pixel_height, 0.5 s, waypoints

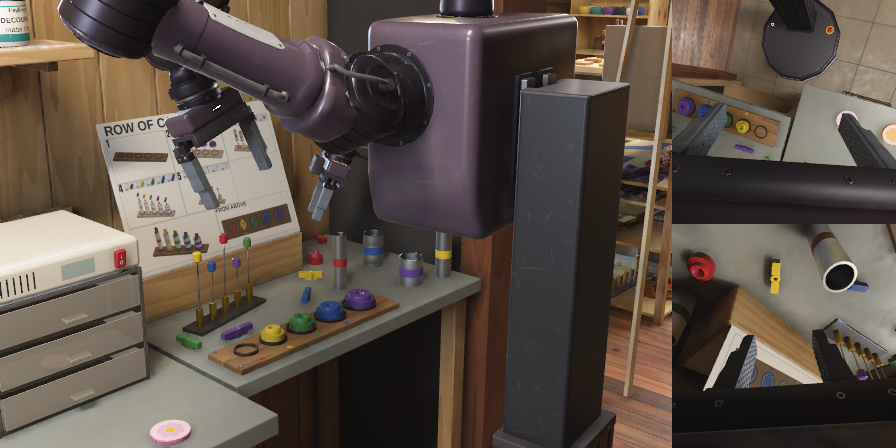R -47 496 1731, -38 92 -7, 17 0 -99, 54. L -141 284 1150, 37 93 5, -54 26 -80, 110. Base. Camera 654, 0 29 96, 100 1 0

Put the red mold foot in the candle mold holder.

R314218109500502503500 L236179370 B500500500
